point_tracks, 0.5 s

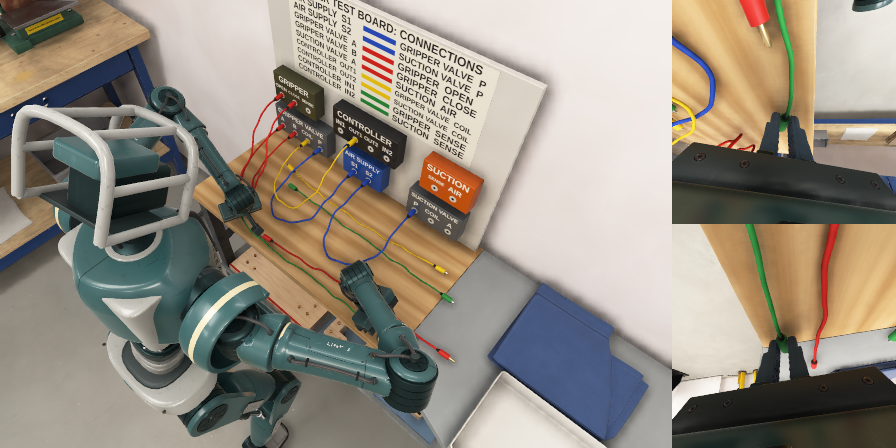R 132 274 1136, 41 75 52, 60 -65 46, 13. L -284 -32 1367, -19 16 97, -91 35 -24, 13. Base. Camera 1105, -1 -59 -81
0: (370.3, 301.8, 1.073)
1: (384.7, 339.0, 1.128)
2: (392.0, 328.9, 1.143)
10: (239.2, 204.5, 1.250)
11: (234.2, 214.3, 1.363)
12: (244.7, 210.5, 1.370)
base: (0.000, 0.000, 0.000)

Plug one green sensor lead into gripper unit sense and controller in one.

0: (356.1, 265.3, 1.033)
1: (378.4, 295.9, 1.104)
2: (380.8, 288.6, 1.113)
10: (228.9, 174.7, 1.191)
11: (233.4, 184.6, 1.310)
12: (240.4, 183.5, 1.311)
